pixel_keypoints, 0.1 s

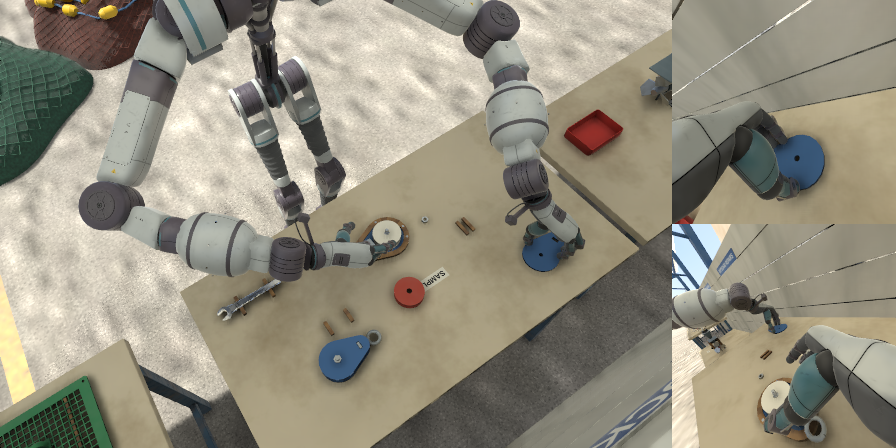R 90 31 1262, 44 -35 83, 87 38 -31, 68, tips 21 -2 153, 21 118 155, 9 55 93. L 564 60 1294, 9 49 87, -90 -34 28, 67, tips 21 -15 154, 30 -100 155, 6 -105 155. Base. Camera 1227, -9 -49 -87

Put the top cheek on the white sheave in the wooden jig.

R514543500518505501550527499t500499500i500501500m500500500 L722499501694525499721539503t502467494i500523496m500513498 B500500500
